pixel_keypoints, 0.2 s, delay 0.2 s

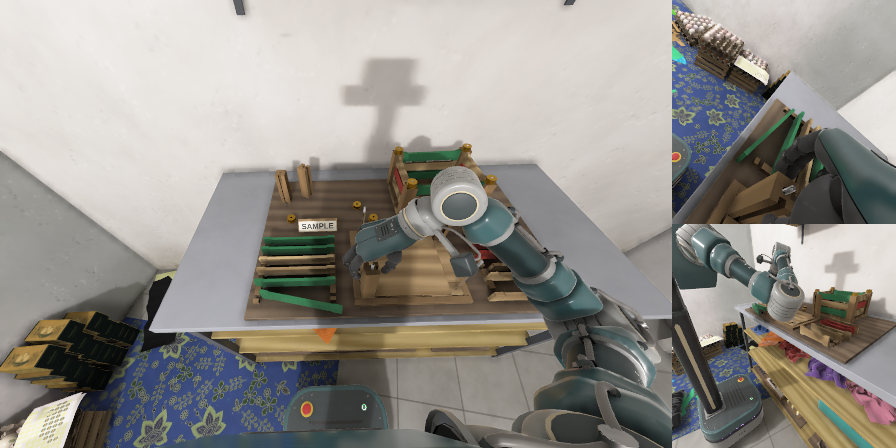R 74 97 470, 0 63 78, -100 5 -4, 44, tips 14 17 124, 24 76 126, 6 76 125, -10 40 65, -22 40 59. Base. Camera 1367, -2 -63 -77

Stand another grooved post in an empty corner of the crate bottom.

R535476436545538444510535456t500499500i500500500m500499500r500500501l501499501
